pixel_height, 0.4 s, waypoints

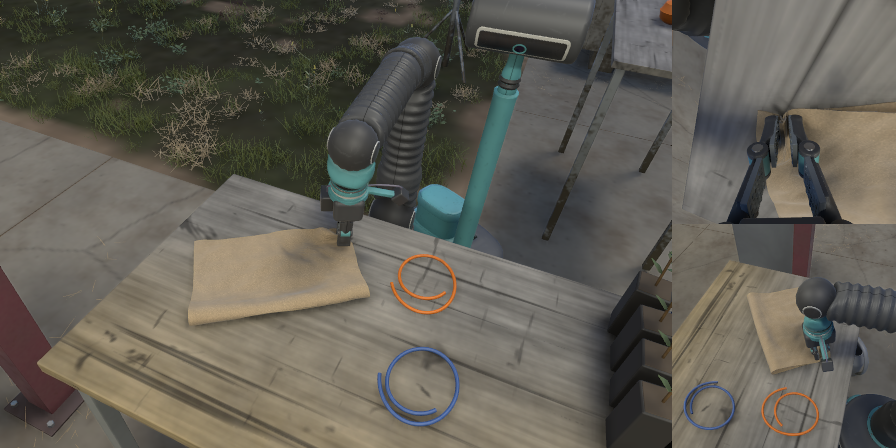R 36 642 677, -2 99 17, 6 17 -98, 10. Camera 662, 2 67 74, 100 -3 0

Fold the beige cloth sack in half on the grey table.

R343233023500500500520
